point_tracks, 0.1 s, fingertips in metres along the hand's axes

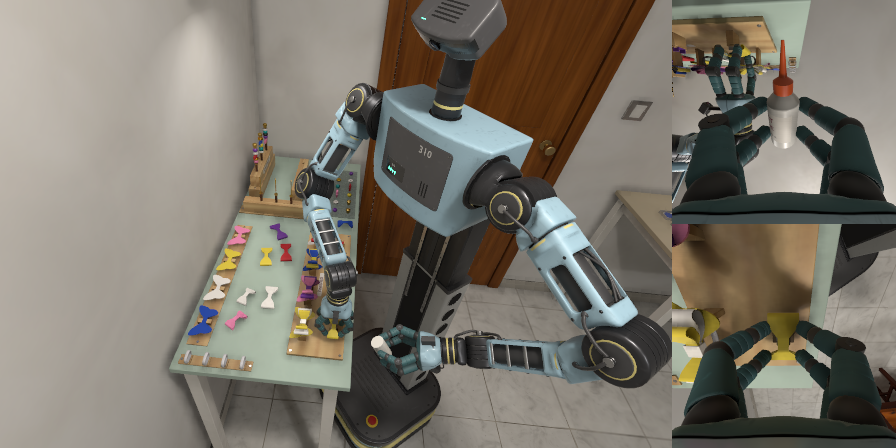R -6 296 1056, -7 76 65, 99 10 -1, 24, tips 18 -20 131, 19 19 131, -19 21 131, -19 -23 131. L 119 308 900, -96 8 28, -17 64 -75, 27, tips 19 21 131, 19 -23 131, -19 -22 131, -19 21 131. Base. Camera 963, 7 -76 -65
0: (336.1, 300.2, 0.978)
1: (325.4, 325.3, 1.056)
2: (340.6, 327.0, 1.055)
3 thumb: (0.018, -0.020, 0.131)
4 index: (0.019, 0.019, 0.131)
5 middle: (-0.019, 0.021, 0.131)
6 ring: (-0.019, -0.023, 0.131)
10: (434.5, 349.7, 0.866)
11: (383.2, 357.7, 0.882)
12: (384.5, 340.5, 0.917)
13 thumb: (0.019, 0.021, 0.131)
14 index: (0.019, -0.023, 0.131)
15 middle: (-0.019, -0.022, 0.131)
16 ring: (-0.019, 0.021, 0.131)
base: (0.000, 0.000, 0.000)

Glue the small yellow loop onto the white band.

0: (336.3, 301.2, 0.981)
1: (327.8, 326.6, 1.058)
2: (337.8, 327.7, 1.058)
3 thumb: (0.018, -0.018, 0.130)
4 index: (0.019, 0.015, 0.130)
5 middle: (-0.019, 0.016, 0.130)
6 ring: (-0.019, -0.019, 0.130)
10: (434.5, 349.7, 0.866)
11: (383.3, 355.0, 0.887)
12: (384.2, 343.1, 0.912)
13 thumb: (0.019, 0.015, 0.130)
14 index: (0.019, -0.015, 0.129)
15 middle: (-0.019, -0.016, 0.129)
16 ring: (-0.019, 0.015, 0.130)
